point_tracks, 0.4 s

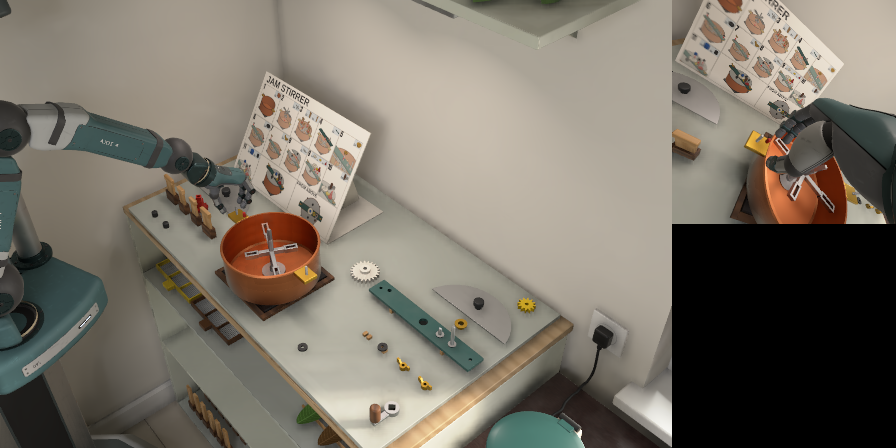R -243 -45 1783, 2 71 70, 86 -37 35, 31, tips 15 23 125, 24 70 125, 6 70 126. Base. Camera 1270, -4 -77 -64
0: (224.9, 164.2, 1.699)
1: (221.2, 207.7, 1.774)
2: (241.2, 199.7, 1.792)
3: (0.015, 0.023, 0.125)
4: (0.024, 0.070, 0.125)
5: (0.006, 0.070, 0.126)
base: (0.000, 0.000, 0.000)

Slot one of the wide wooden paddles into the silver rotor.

0: (202.8, 164.4, 1.773)
1: (197.5, 204.8, 1.850)
2: (216.3, 196.7, 1.871)
3: (0.015, 0.024, 0.125)
4: (0.024, 0.070, 0.126)
5: (0.006, 0.071, 0.126)
